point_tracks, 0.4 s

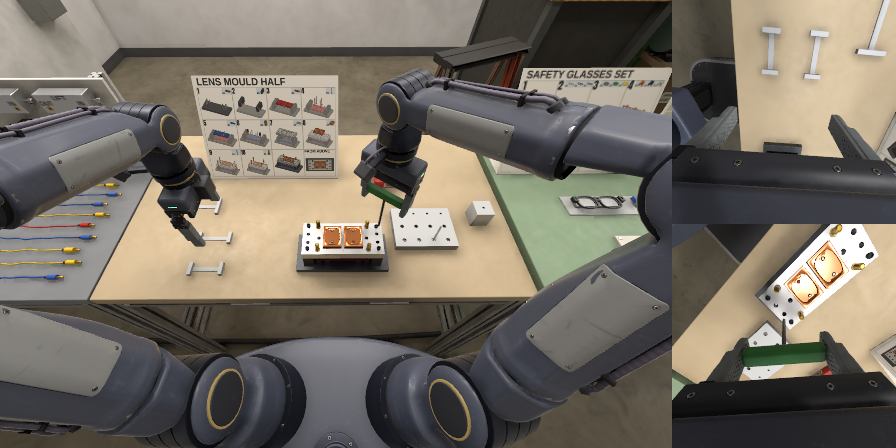R 102 -50 572, 0 57 82, -79 -50 35, 83. L -278 -14 581, 0 57 82, 0 -82 57, 110. Base. Head 0 55. Camera 656, 0 -57 -82
0: (393.6, 155.1, 0.474)
1: (405.0, 211.2, 0.554)
2: (363.2, 188.3, 0.590)
10: (179.0, 176.8, 0.483)
11: (213.2, 193.7, 0.618)
12: (196.7, 242.7, 0.544)
base: (0.000, 0.000, 0.000)
head: (0.000, 0.961)

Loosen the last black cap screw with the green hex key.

0: (392.7, 149.9, 0.481)
1: (385.3, 211.2, 0.553)
2: (380.3, 179.2, 0.605)
10: (179.2, 176.7, 0.483)
11: (213.3, 193.6, 0.619)
12: (196.8, 242.6, 0.544)
